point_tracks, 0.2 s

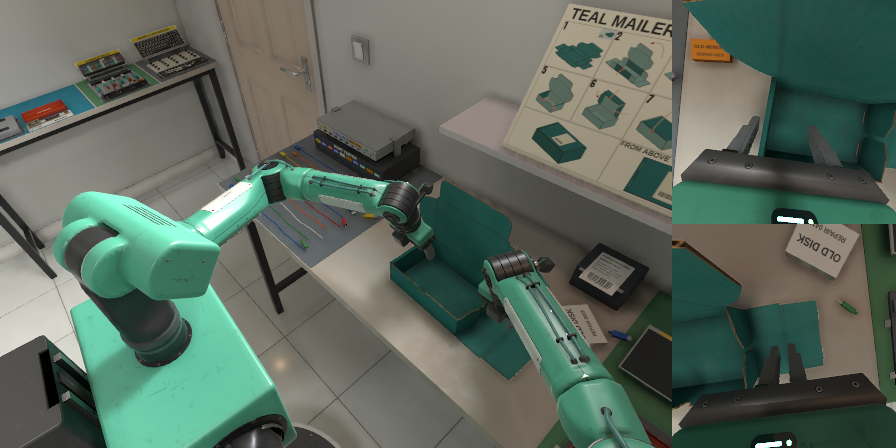R 375 212 899, 29 59 75, 60 50 -63, 13. L 214 58 1055, 37 51 78, 60 51 -62, 70. Base. Camera 895, -10 -72 -69
0: (507.0, 293.9, 0.809)
1: (499.2, 314.5, 0.909)
2: (511.8, 324.1, 0.889)
10: (407.0, 221.7, 0.961)
11: (430.9, 255.2, 1.027)
12: (405.5, 236.2, 1.082)
base: (0.000, 0.000, 0.000)

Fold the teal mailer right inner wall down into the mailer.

0: (539.1, 311.6, 0.792)
1: (521.5, 336.6, 0.887)
2: (535.0, 346.9, 0.867)
10: (425.9, 231.2, 0.962)
11: (445.3, 267.3, 1.026)
12: (419.2, 247.7, 1.081)
